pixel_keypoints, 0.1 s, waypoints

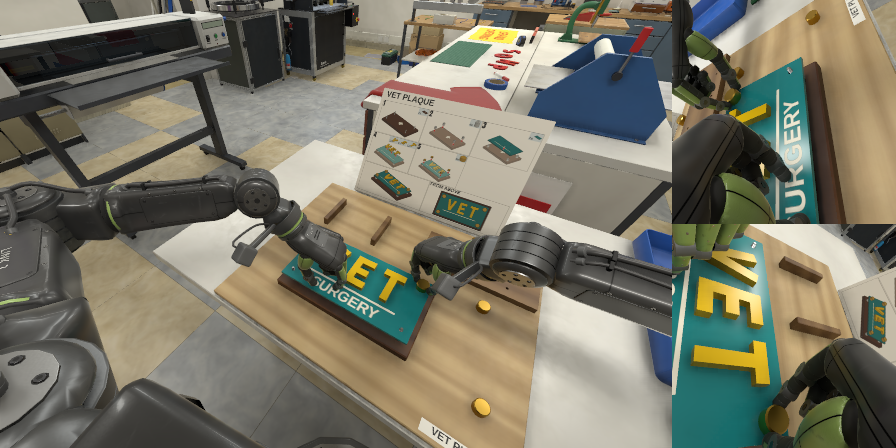R 173 115 537, 0 71 70, -45 -63 63, 10, tips 13 29 125, 18 63 126, 7 45 75, -10 41 67, -22 40 61. L -22 116 538, 1 71 71, -97 -15 16, 17, tips 15 -24 124, 15 -69 125, 6 -43 74, -10 -40 66, -21 -39 59. Base. Camera 531, 0 -71 -70

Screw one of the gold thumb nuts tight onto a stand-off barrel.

R603526500592597495581576504t504495500i497505500m500500500r500500499l500500500 L485534522475589519499597516t499507501i498487501m500500500r500500500l500500500 B500500501
